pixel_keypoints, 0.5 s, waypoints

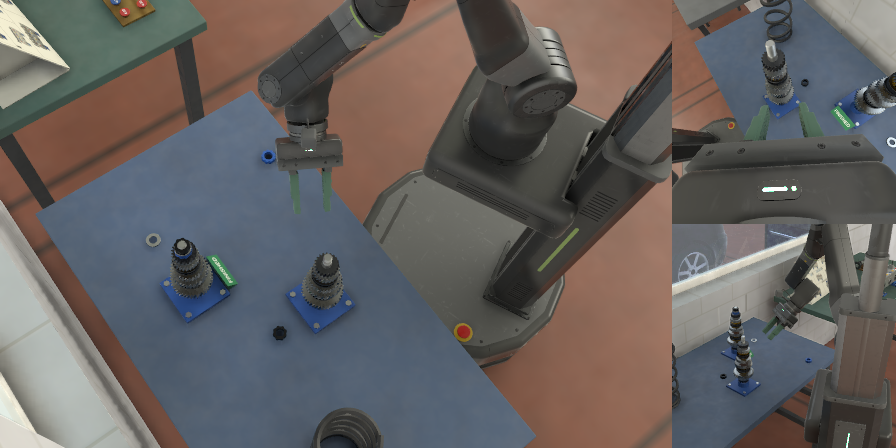R -43 -34 1307, 4 93 36, -99 9 -12, 42. Base. Camera 1397, 7 -41 -91

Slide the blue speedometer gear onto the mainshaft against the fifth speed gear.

R435286598456376594425379595 B500500500
